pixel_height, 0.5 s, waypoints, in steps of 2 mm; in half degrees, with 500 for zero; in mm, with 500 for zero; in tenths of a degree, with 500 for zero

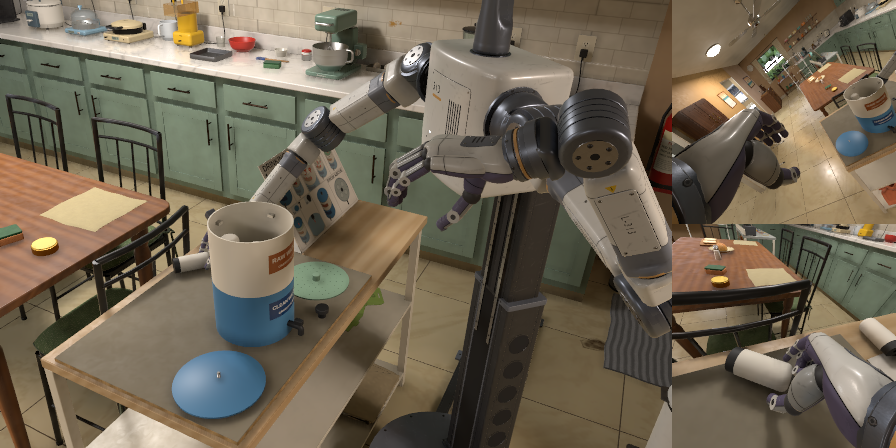R -359 937 1446, -46 87 -21, -42 -1 91, 38, tips 15 10 124, 15 83 125, 7 44 74, -10 40 66, -22 39 59. L 121 343 665, -37 91 17, 82 41 -39, 50, tips 15 -14 125, 21 -79 125, 4 -79 125, -13 -80 121, -27 -82 110. Base. Camera 1776, 1 49 87, 100 -3 0

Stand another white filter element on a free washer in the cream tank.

R204258419500500500488t500508500i500491500m500500499r500500499l500500500 L422205717500500500499t500500500i500500500m500500500r500500500l500500500 B500500500
